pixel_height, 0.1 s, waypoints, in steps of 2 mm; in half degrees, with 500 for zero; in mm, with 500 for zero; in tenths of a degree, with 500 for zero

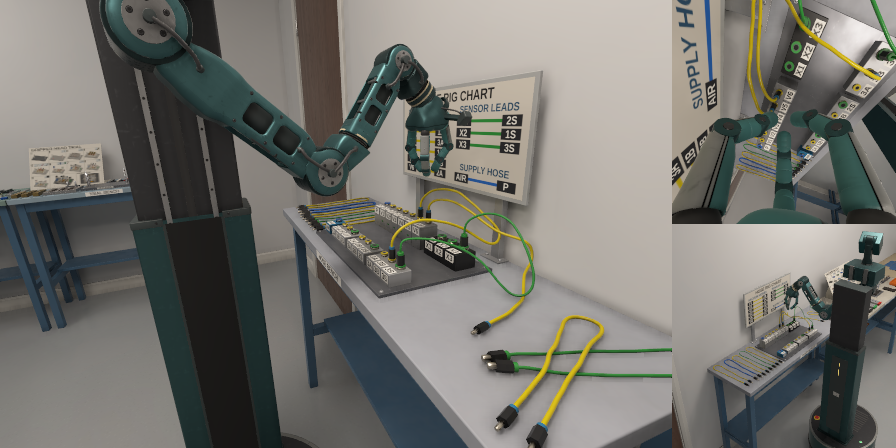R 209 126 814, 7 98 19, -98 10 -15, 18, tips 0 -17 152, 15 9 153, -15 9 153. Base. Camera 1230, -2 30 95, 100 6 0

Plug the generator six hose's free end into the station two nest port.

R436169552494512501501t500499500i500500500m500500500 B501500500
